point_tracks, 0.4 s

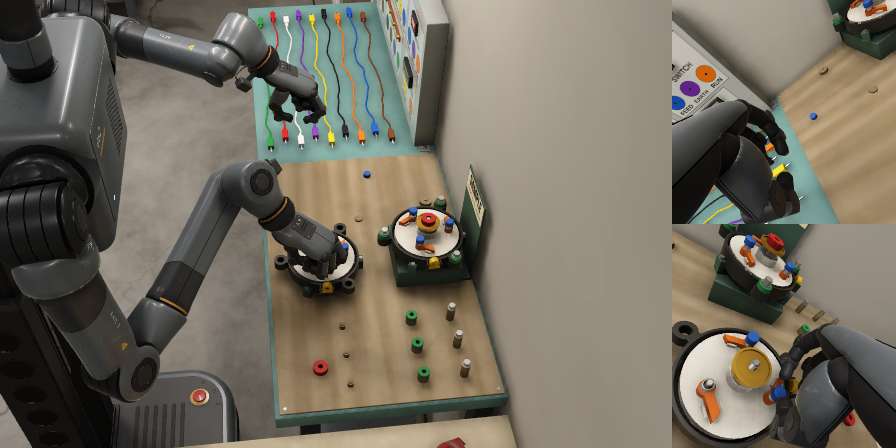R -36 78 1408, -1 68 73, 95 24 -21, 9, tips 16 28 107, 25 63 109, 6 44 72, -13 41 64. L -75 -207 1586, -1 67 74, -99 8 -8, 9, tips 17 -29 108, 25 -64 109, 6 -44 75, -13 -40 67. Base. Camera 1148, 1 -67 -74
0: (314.0, 221.0, 1.320)
1: (307.0, 264.9, 1.411)
2: (322.3, 268.9, 1.405)
3: (0.016, 0.028, 0.107)
4: (0.025, 0.063, 0.109)
5: (0.006, 0.044, 0.072)
6: (-0.013, 0.041, 0.064)
10: (295.6, 70.9, 1.497)
11: (290.3, 120.2, 1.585)
12: (304.6, 119.2, 1.587)
13: (0.017, -0.029, 0.108)
14: (0.025, -0.064, 0.109)
15: (0.006, -0.044, 0.075)
16: (-0.013, -0.040, 0.067)
base: (0.000, 0.000, 0.000)

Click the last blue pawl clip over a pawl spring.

0: (314.0, 219.4, 1.317)
1: (307.0, 263.5, 1.408)
2: (322.4, 267.5, 1.402)
3: (0.016, 0.028, 0.108)
4: (0.025, 0.064, 0.109)
5: (0.006, 0.044, 0.075)
6: (-0.013, 0.040, 0.067)
10: (298.5, 72.7, 1.498)
11: (292.7, 121.9, 1.585)
12: (307.8, 120.9, 1.588)
13: (0.017, -0.028, 0.108)
14: (0.025, -0.066, 0.109)
15: (0.006, -0.043, 0.074)
16: (-0.013, -0.040, 0.066)
